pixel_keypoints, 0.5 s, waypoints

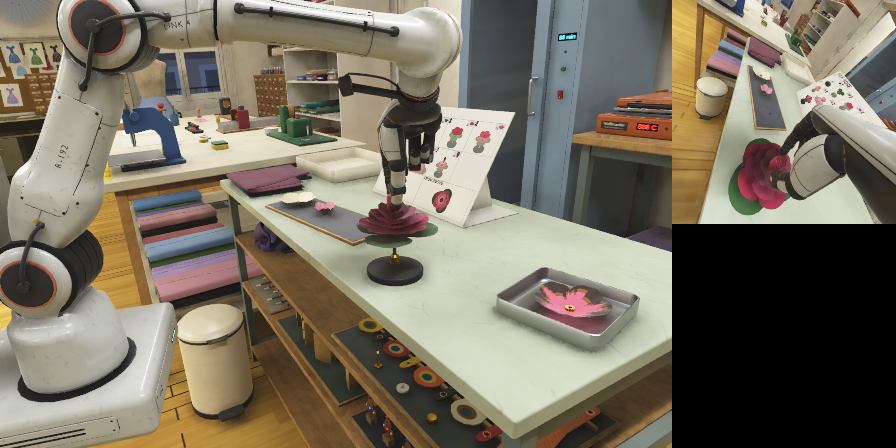R 109 -59 822, 3 93 37, -2 -36 93, 17, tips 21 39 177, 22 94 178, 9 62 105, -14 57 94, -30 55 84. Base. Camera 398, -6 -94 -34

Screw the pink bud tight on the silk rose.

R559357500561456510551450493t500508500i500495500m500501501r500500500l500500500 B500500500
